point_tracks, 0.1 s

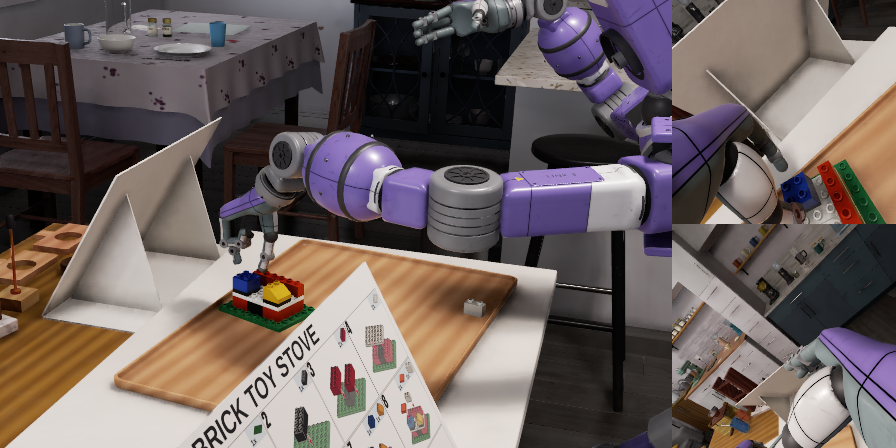R 200 -356 1817, -54 45 -71, -82 -9 56, 96, tips 15 -12 123, 21 106 124, 4 106 125, -13 107 122. L -136 57 1597, -3 94 33, 83 21 -52, 22, tips 15 -21 124, 15 -73 126, 6 -43 73, -10 -41 65. Base. Camera 680, 3 -94 -33
0: (474.7, 5.7, 1.903)
1: (474.5, 25.1, 1.785)
2: (417.7, 26.1, 1.850)
3: (0.015, -0.012, 0.123)
4: (0.021, 0.106, 0.124)
5: (0.004, 0.106, 0.125)
6: (-0.013, 0.107, 0.122)
10: (249.3, 186.6, 1.556)
11: (259.4, 261.8, 1.586)
12: (238.8, 255.7, 1.607)
13: (0.015, -0.021, 0.124)
14: (0.015, -0.073, 0.126)
15: (0.006, -0.043, 0.073)
16: (-0.010, -0.041, 0.065)
base: (0.000, 0.000, 0.000)

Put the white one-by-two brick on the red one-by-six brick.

0: (474.7, 5.7, 1.903)
1: (474.6, 25.1, 1.785)
2: (417.7, 26.1, 1.850)
10: (259.3, 183.0, 1.554)
11: (268.0, 258.4, 1.583)
12: (249.5, 252.2, 1.606)
13: (0.015, -0.023, 0.124)
14: (0.015, -0.071, 0.126)
15: (0.006, -0.043, 0.074)
